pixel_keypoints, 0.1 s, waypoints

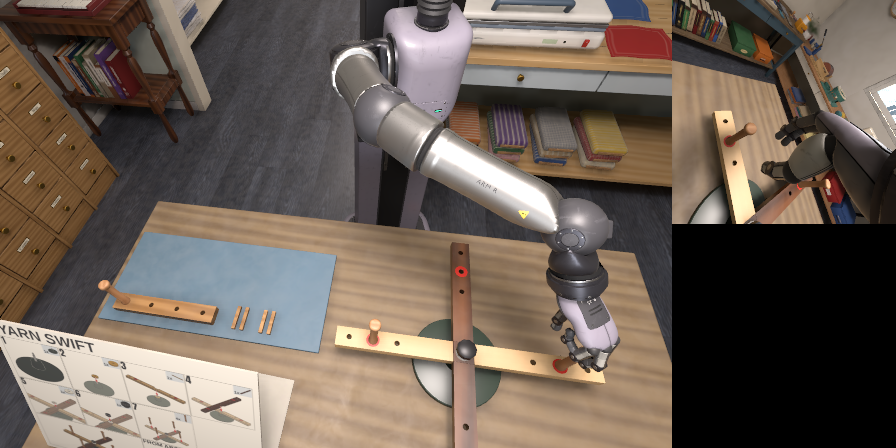R 345 171 529, 4 57 82, 40 74 -53, 34, tips 13 16 105, 20 62 106, 6 62 106, -9 34 56. Base. Camera 756, -5 -56 -83

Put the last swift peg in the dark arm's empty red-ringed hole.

R711609525667633519684680522t500500500i500500500r500500500 B500500500
